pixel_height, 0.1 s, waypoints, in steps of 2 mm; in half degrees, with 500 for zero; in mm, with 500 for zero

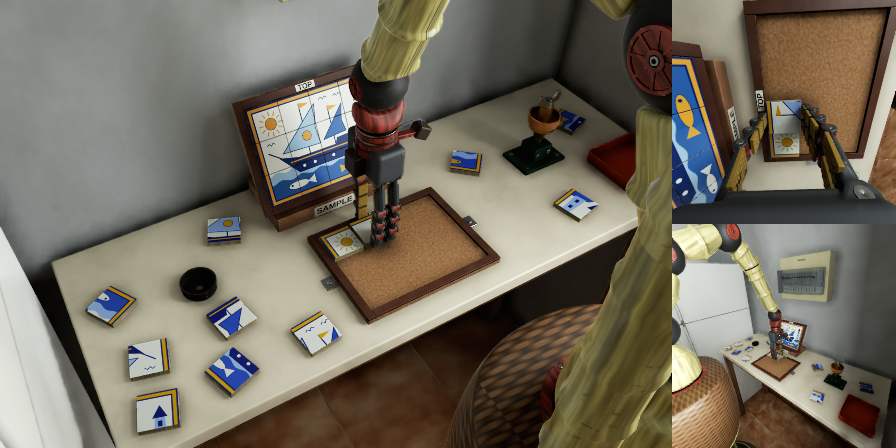R 60 804 791, 0 100 -1, 49 -1 -87, 56. Camera 1663, 0 72 70, 100 0 0

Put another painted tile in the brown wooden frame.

R369222427501500500494
